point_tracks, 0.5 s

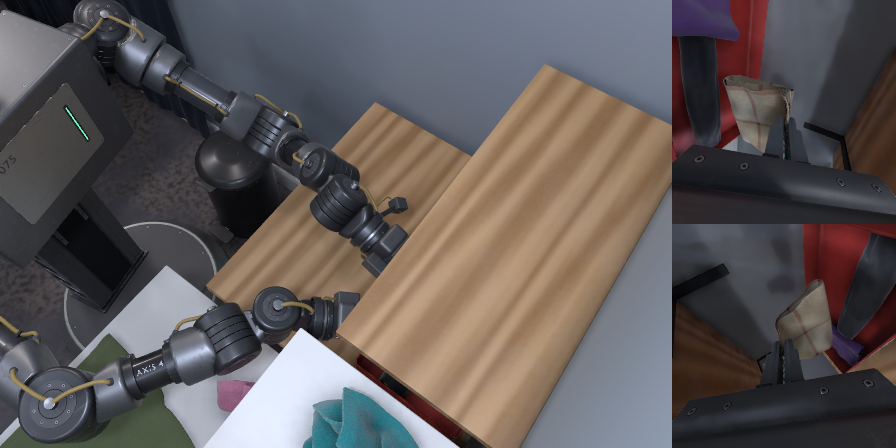R 107 164 882, 97 12 21, -24 25 94, 4. L 155 110 908, 72 69 0, 23 -24 -94, 4. Base. Camera 1842, -3 -47 -88
0: (329.0, 319.4, 0.857)
1: (404.4, 325.0, 0.871)
2: (399.1, 326.1, 0.894)
10: (376.3, 239.2, 0.907)
11: (431.8, 288.5, 0.896)
12: (426.0, 290.4, 0.919)
base: (0.000, 0.000, 0.000)

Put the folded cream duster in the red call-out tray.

0: (357.6, 341.5, 0.846)
1: (433.6, 346.8, 0.860)
2: (427.5, 347.4, 0.882)
10: (403.4, 259.7, 0.897)
11: (460.0, 309.9, 0.885)
12: (453.5, 311.3, 0.908)
